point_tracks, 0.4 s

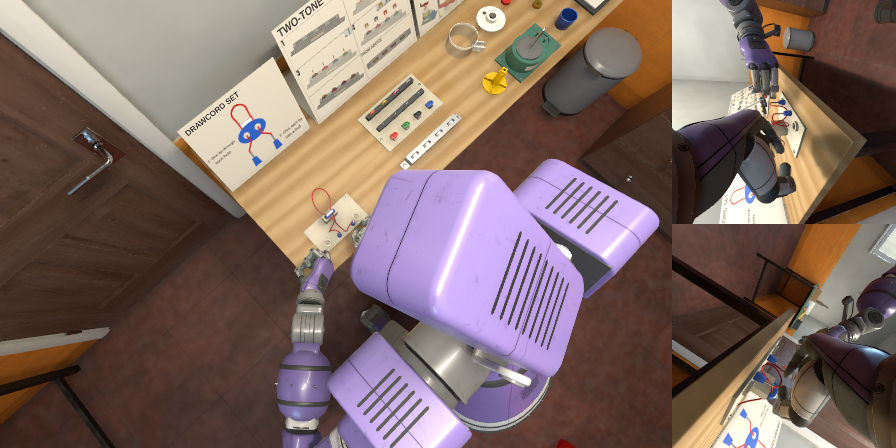R 58 0 1006, -76 -59 25, -63 78 -7, 5, tips 18 32 107, 18 62 108, 7 43 74, -10 40 66. L -79 92 985, -52 -42 75, -73 67 -13, 8, tips 18 -31 107, 18 -63 108, 7 -44 74, -10 -40 66. Base. Camera 1038, 0 -19 -98
0: (391.4, 249.9, 0.976)
1: (359.0, 219.4, 1.007)
2: (353.2, 226.6, 1.005)
3: (0.018, 0.032, 0.107)
4: (0.018, 0.062, 0.108)
5: (0.007, 0.043, 0.074)
6: (-0.010, 0.040, 0.066)
10: (327.9, 281.5, 0.895)
11: (301.5, 260.9, 0.983)
12: (309.2, 253.8, 0.987)
13: (0.018, -0.031, 0.107)
14: (0.018, -0.063, 0.108)
15: (0.007, -0.044, 0.074)
16: (-0.010, -0.040, 0.066)
base: (0.000, 0.000, 0.000)

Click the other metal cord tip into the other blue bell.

0: (402.3, 239.8, 0.930)
1: (371.9, 210.3, 0.992)
2: (363.8, 219.5, 0.988)
3: (0.018, 0.027, 0.107)
4: (0.018, 0.067, 0.108)
10: (319.1, 284.5, 0.875)
11: (292.9, 265.7, 0.966)
12: (303.2, 256.4, 0.971)
13: (0.017, -0.026, 0.107)
14: (0.017, -0.068, 0.108)
